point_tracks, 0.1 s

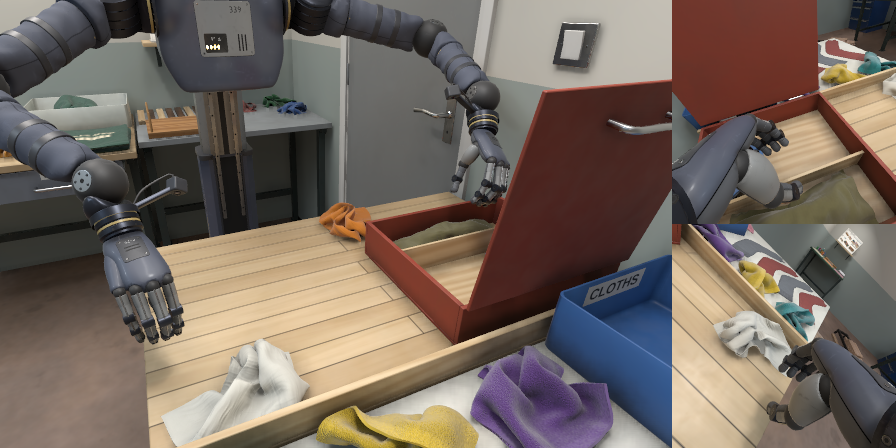R -255 142 616, 7 91 40, 62 28 -73, 44, tips 15 18 124, 21 76 125, 4 77 125, -12 77 122, -28 79 109. L 272 -66 858, -42 88 24, -42 -42 81, 51, tips 15 -14 124, 21 -80 125, 4 -80 125, -12 -81 122, -28 -83 109. Base. Camera 1304, 1 -89 -46
0: (144.1, 246.9, 0.567)
1: (158.3, 309.1, 0.639)
2: (171.9, 328.0, 0.593)
3: (0.015, 0.018, 0.124)
4: (0.021, 0.076, 0.125)
5: (0.004, 0.077, 0.125)
6: (-0.012, 0.077, 0.122)
7: (-0.028, 0.079, 0.109)
10: (494.8, 138.2, 0.829)
11: (454.3, 185.6, 0.886)
12: (477.3, 197.8, 0.829)
13: (0.015, -0.014, 0.124)
14: (0.021, -0.080, 0.125)
15: (0.004, -0.080, 0.125)
16: (-0.012, -0.081, 0.122)
17: (-0.028, -0.083, 0.109)
base: (0.000, 0.000, 0.000)

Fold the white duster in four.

0: (143.0, 262.1, 0.552)
1: (159.5, 328.1, 0.618)
2: (175.1, 345.5, 0.571)
3: (0.015, 0.017, 0.124)
4: (0.021, 0.077, 0.125)
5: (0.004, 0.076, 0.125)
10: (488.1, 139.3, 0.835)
11: (445.0, 184.6, 0.887)
12: (467.5, 196.9, 0.829)
13: (0.015, -0.013, 0.124)
